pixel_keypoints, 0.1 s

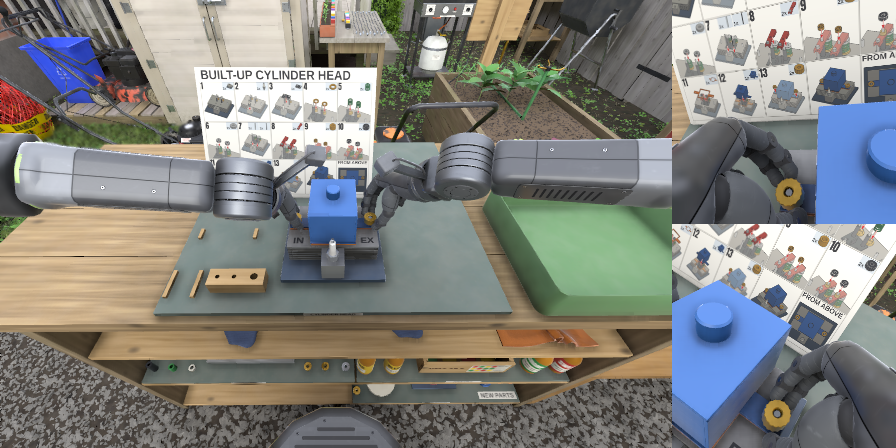R 74 -14 558, -32 70 64, -20 -71 67, 27, tips 13 25 125, 24 67 126, 6 69 126, -9 40 60, -22 40 54. L -84 -14 557, 32 53 79, 43 66 -62, 26, tips 15 -26 125, 24 -66 125, 6 -67 125, -10 -41 59, -22 -40 53. Base. Head 0 45. Camera 495, 0 -68 -73

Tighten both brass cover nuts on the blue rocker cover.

R559409515540497506529478493t500501500i500500500m500500499r499501502l500500501 L430436485466500502450479498t500500500i499500500m500500500r500501503l501502503 B500500500
